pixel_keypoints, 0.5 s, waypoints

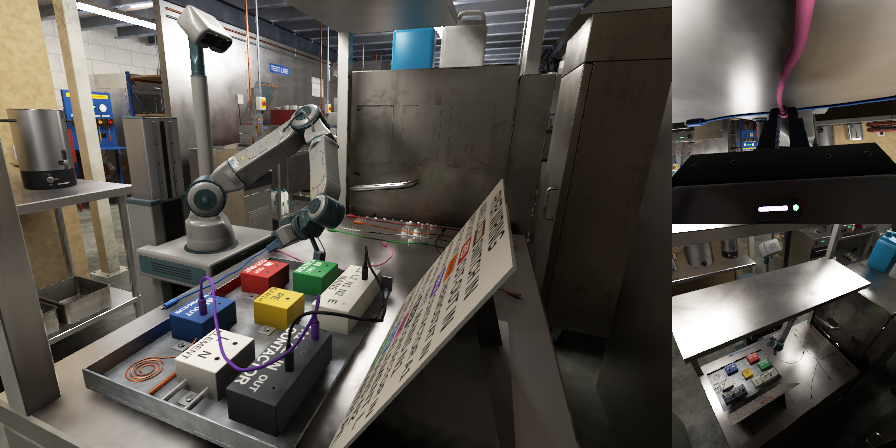R -174 64 1007, -68 42 60, -57 22 -79, 10. Base. Camera 356, 1 -96 -28

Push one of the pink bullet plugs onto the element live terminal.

R435469429417509430411511437 B500500500
